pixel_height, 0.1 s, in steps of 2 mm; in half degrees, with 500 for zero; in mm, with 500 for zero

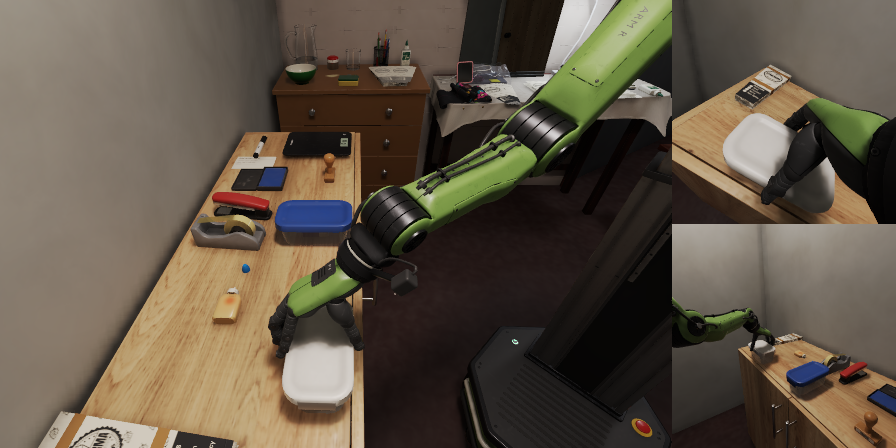R -39 455 272, -1 98 -21, -100 -2 -4, 96, tips 14 -13 123, 21 101 126, 4 97 125, -12 96 122. Camera 1327, -2 64 77, 100 3 0

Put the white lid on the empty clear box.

R317346433503500496486t500516504i500495502m500496500r500499500
